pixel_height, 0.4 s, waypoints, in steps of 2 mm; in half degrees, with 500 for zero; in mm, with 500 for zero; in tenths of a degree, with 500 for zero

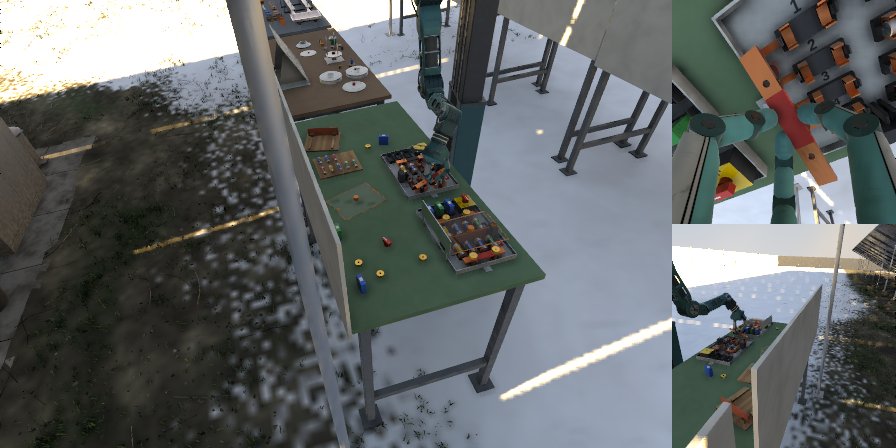R 296 964 1240, 0 100 0, 70 0 71, 20, tips 0 -16 150, 20 12 152, -14 8 150. Base. Camera 1890, -6 69 72, 100 9 0

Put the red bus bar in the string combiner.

R432179456500501500487t500498501i493496497m501500500 B500500500
